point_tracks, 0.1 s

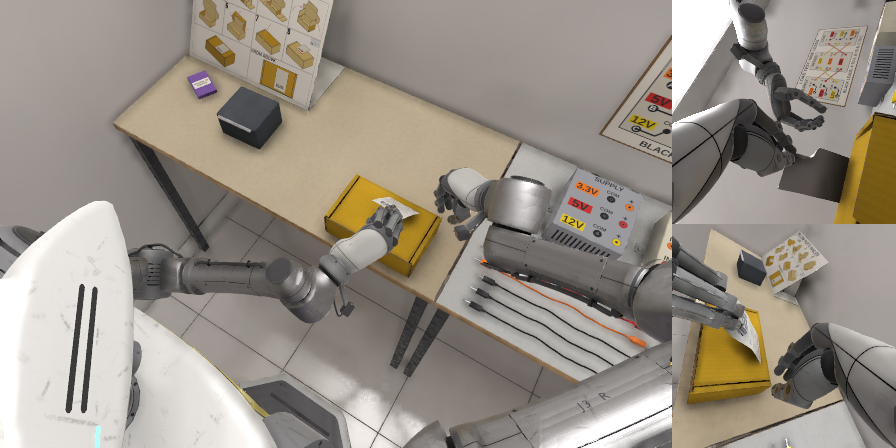R 225 -24 924, 2 44 90, -38 -83 42, 12, tips 16 36 134, 24 64 136, 6 65 135, -11 65 131. L 107 -19 913, 38 -64 67, -67 32 67, 0, tips 18 -47 134, 26 -56 135, 7 -52 134, -11 -47 60. Base. Camera 1751, -2 -48 -88
0: (461.4, 179.4, 0.817)
1: (451.6, 217.6, 0.918)
2: (443.9, 204.6, 0.931)
3: (0.016, 0.036, 0.134)
4: (0.024, 0.064, 0.136)
5: (0.006, 0.065, 0.135)
6: (-0.011, 0.065, 0.131)
10: (369.3, 255.2, 0.832)
11: (385.4, 215.3, 0.920)
12: (393.0, 211.9, 0.906)
13: (0.018, -0.047, 0.134)
14: (0.026, -0.056, 0.135)
15: (0.007, -0.052, 0.134)
16: (-0.011, -0.047, 0.060)
base: (0.000, 0.000, 0.000)

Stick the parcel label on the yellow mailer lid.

0: (461.3, 179.4, 0.817)
1: (451.5, 217.6, 0.918)
2: (443.8, 204.5, 0.931)
3: (0.016, 0.036, 0.135)
5: (0.006, 0.065, 0.136)
10: (372.9, 258.0, 0.835)
11: (385.0, 216.2, 0.922)
12: (392.7, 212.8, 0.909)
13: (0.013, -0.056, 0.130)
14: (0.024, -0.050, 0.133)
15: (0.007, -0.052, 0.133)
